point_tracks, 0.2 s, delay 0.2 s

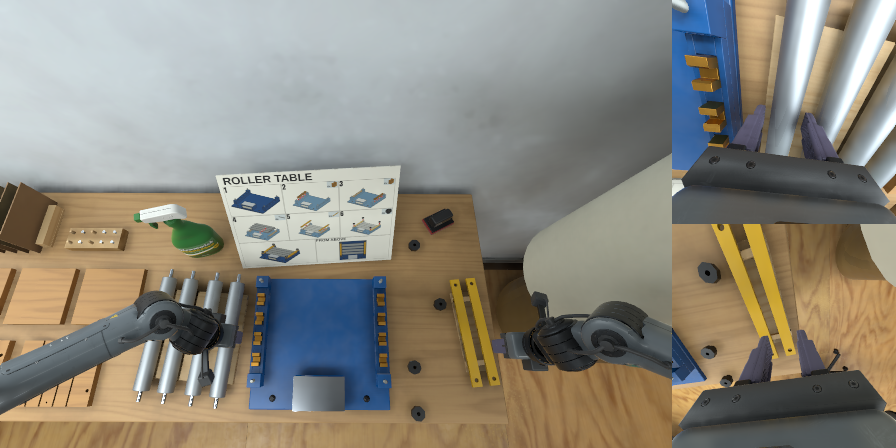R 390 278 747, 0 36 93, 100 0 0, 36. L -276 285 830, 0 37 93, -100 -7 3, 52. Base. Head 0 69. Camera 915, 0 -36 -93
0: (536.7, 344.4, 0.635)
1: (494.1, 345.3, 0.747)
2: (518.9, 345.3, 0.747)
10: (208.7, 333.1, 0.719)
11: (211.8, 334.5, 0.831)
12: (239.7, 336.9, 0.829)
base: (0.000, 0.000, 0.000)
head: (0.001, 1.198)

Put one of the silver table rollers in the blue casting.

0: (536.6, 344.5, 0.635)
1: (493.9, 345.3, 0.747)
2: (518.7, 345.3, 0.747)
10: (209.4, 333.4, 0.723)
11: (212.3, 334.9, 0.836)
12: (240.1, 337.0, 0.834)
